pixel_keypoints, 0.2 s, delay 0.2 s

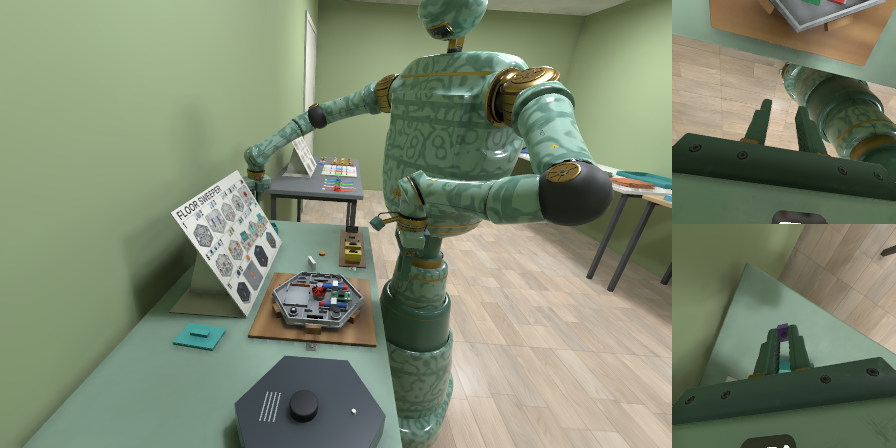R -335 -80 1265, -16 87 47, 76 -20 62, 13. L 167 119 761, -6 92 38, 4 -38 92, 32. Base. Camera 512, 6 -92 -38

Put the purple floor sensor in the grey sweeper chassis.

R424408423421454427425453423 L573504500 B500500500
